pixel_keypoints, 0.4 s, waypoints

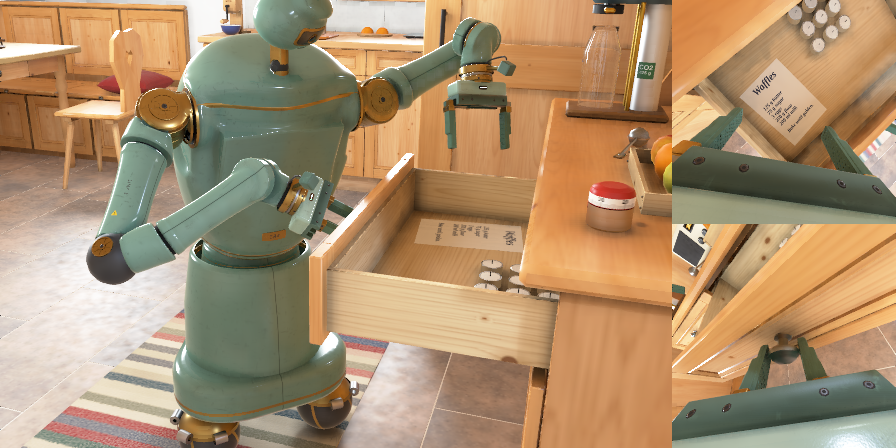R 39 9 1281, 88 43 21, -22 75 -63, 38. L 288 -164 1372, 3 100 -2, -95 3 -32, 110. Camera 503, 1 -94 -35

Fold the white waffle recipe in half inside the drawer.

R462463499522490497516518502 L641295479607384496671386470
